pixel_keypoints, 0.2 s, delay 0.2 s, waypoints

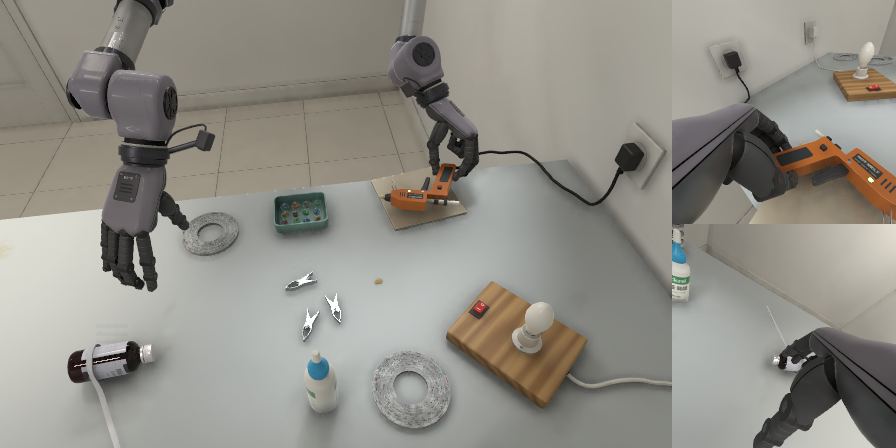R -260 42 663, 5 68 73, -25 72 -65, 96, tips 15 -12 123, 26 105 124, 5 106 125, -16 106 122, -40 102 103. L 221 -105 867, -13 91 39, -92 -26 31, 23, tips 14 -28 124, 22 -66 125, 5 -66 125, -12 -43 56, -28 -40 51. Camera 1376, -5 -68 -73

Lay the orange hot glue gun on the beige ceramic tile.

R298454496347500497308586496 L622341528601427524615432529t505468487i499518494m500514494r500502500l500500500
